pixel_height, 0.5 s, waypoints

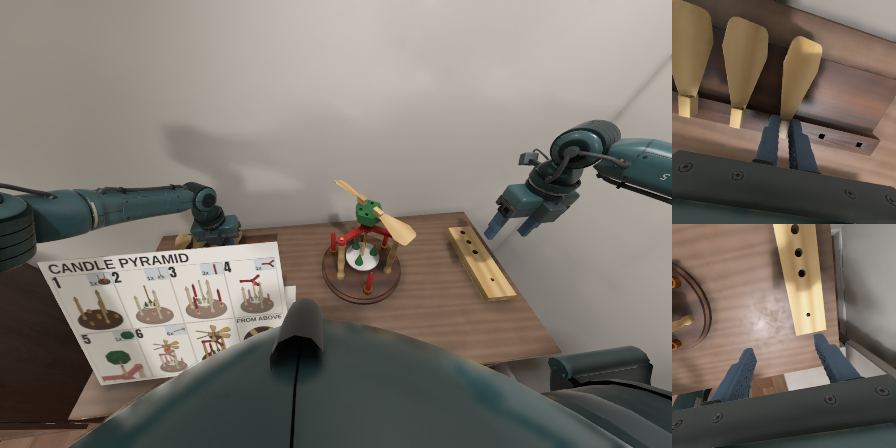R 383 383 322, 1 100 0, 99 -1 11, 70. L -326 560 402, 0 100 0, 99 0 15, 12. Base. Head -7 48. Camera 606, 0 74 67, 100 0 0

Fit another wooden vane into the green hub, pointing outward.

L227247053503500499494
